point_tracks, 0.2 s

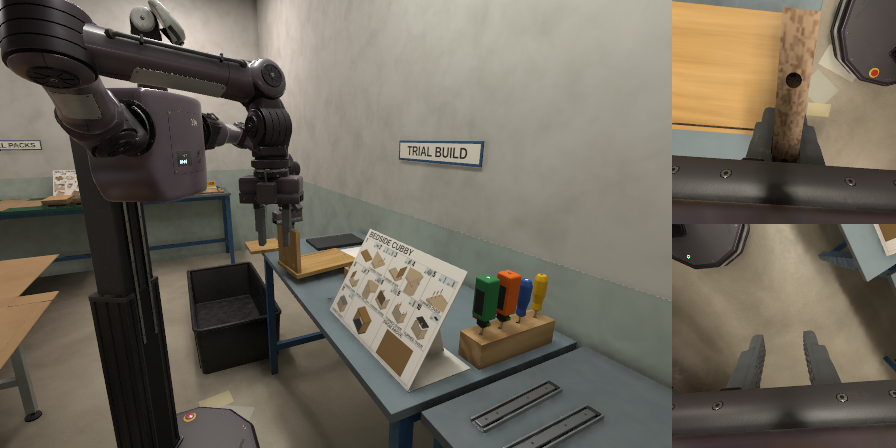R -119 29 661, 0 97 24, 100 2 -9, 36. L -189 63 1375, 2 97 26, -84 15 -52, 16. Base. Camera 556, 0 -97 -24
0: (270.4, 175.8, 0.632)
1: (259.2, 237.8, 0.664)
2: (287.7, 238.5, 0.659)
10: (286.2, 209.5, 1.344)
11: (283.8, 239.4, 1.366)
12: (291.9, 237.9, 1.384)
base: (0.000, 0.000, 0.000)

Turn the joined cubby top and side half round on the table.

0: (270.4, 176.0, 0.632)
1: (259.3, 238.0, 0.664)
2: (287.7, 238.7, 0.659)
10: (288.0, 209.5, 1.330)
11: (288.2, 239.5, 1.356)
12: (292.6, 238.3, 1.369)
